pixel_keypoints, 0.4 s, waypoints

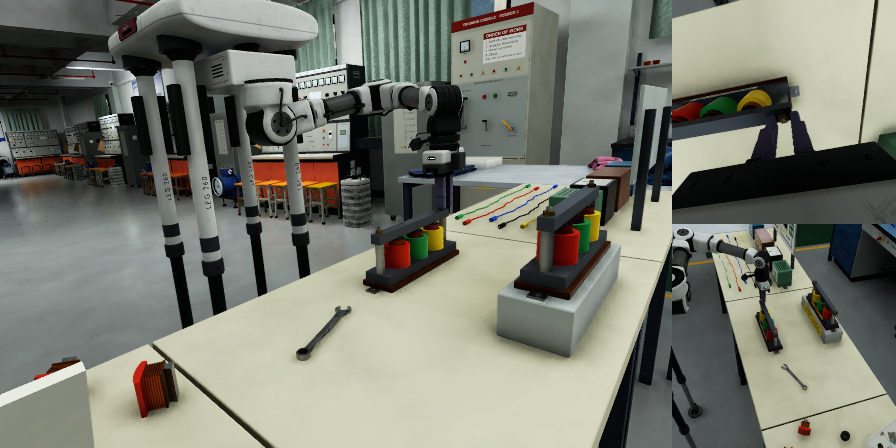R 250 -51 889, 7 97 24, 67 -23 71, 19. Base. Camera 312, -7 -97 -25

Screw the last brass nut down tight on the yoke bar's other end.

R606388502610467497603464508 B500500500
